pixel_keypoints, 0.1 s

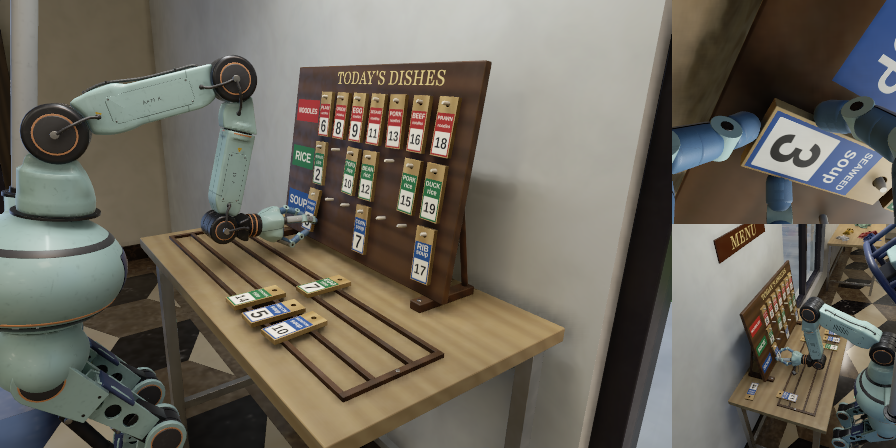R -81 -3 1292, 81 -3 58, 13 -96 -23, 43, tips 0 -25 144, 29 12 146, -30 13 145. Base. Camera 1201, 1 -96 -29

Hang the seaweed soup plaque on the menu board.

R432499501470509500471485502t500503499i484498495m516497496
